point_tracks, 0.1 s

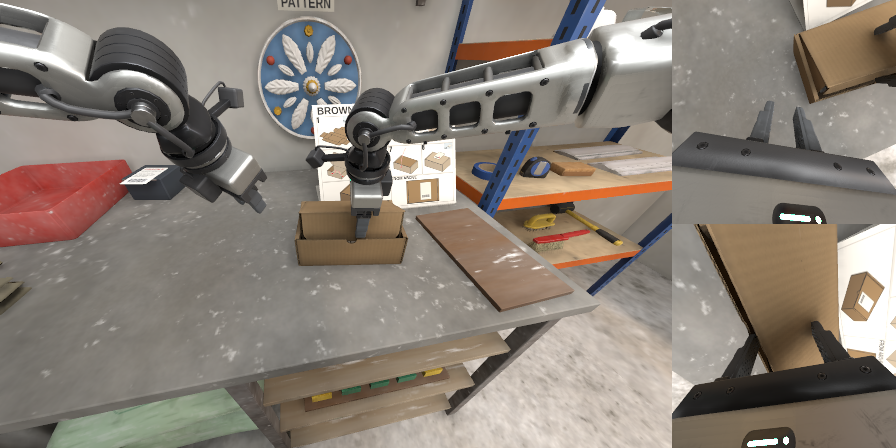R 49 -18 466, 1 56 83, 1 -83 56, 73. L -148 -39 385, 8 39 92, 88 41 -25, 28. Base. Head 0 37. Camera 375, 0 -80 -60
0: (364.6, 170.9, 0.367)
1: (359.8, 233.5, 0.440)
2: (357.5, 197.4, 0.493)
10: (206.7, 153.0, 0.275)
11: (260.2, 205.7, 0.379)
12: (238.5, 194.9, 0.391)
base: (0.000, 0.000, 0.000)
head: (0.001, 0.650)

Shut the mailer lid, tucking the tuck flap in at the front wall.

0: (364.8, 169.2, 0.371)
1: (360.3, 232.8, 0.440)
2: (357.5, 197.8, 0.495)
10: (201.5, 153.1, 0.279)
11: (254.6, 205.0, 0.384)
12: (233.6, 193.4, 0.395)
